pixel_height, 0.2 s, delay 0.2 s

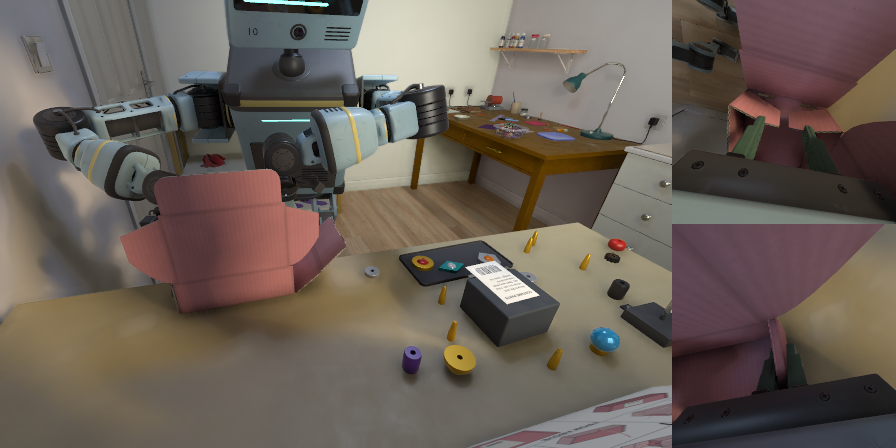R -307 444 501, 16 84 -52, -96 0 -29, 9. L -118 396 599, -8 100 -2, 30 1 -95, 52. Base. Camera 476, 1 49 87, 100 -2 0

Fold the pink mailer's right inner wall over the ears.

R182295017500499500497 L279248068500500500499 B500500500
